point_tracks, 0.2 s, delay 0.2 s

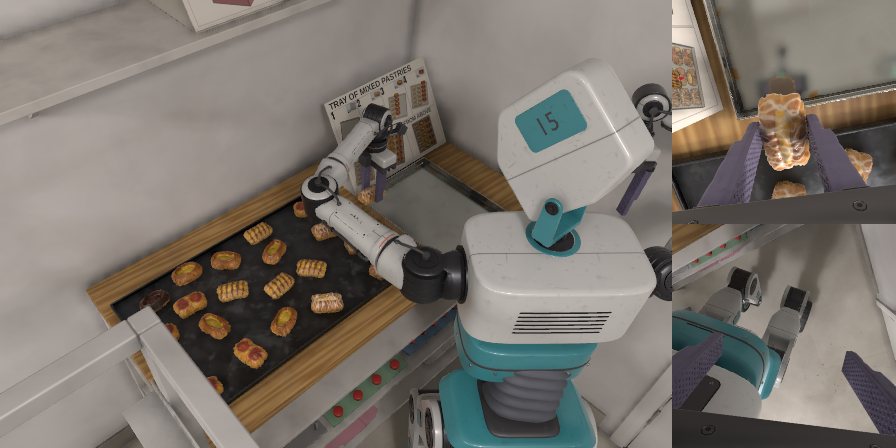R 583 -35 1248, -13 79 60, 98 0 22, 128. L 105 -93 1618, 0 70 71, 62 56 -56, 48. Base. Camera 1183, 0 -70 -72
0: (618.6, 161.8, 1.176)
1: (565.9, 207.5, 1.232)
2: (623.5, 207.6, 1.265)
10: (373.1, 158.6, 1.533)
11: (378.9, 197.3, 1.599)
12: (363.7, 185.0, 1.637)
base: (0.000, 0.000, 0.000)

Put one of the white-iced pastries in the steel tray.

0: (618.8, 161.8, 1.176)
1: (566.0, 207.5, 1.232)
2: (623.6, 207.7, 1.265)
10: (384.7, 155.7, 1.579)
11: (390.4, 192.9, 1.647)
12: (374.9, 181.6, 1.683)
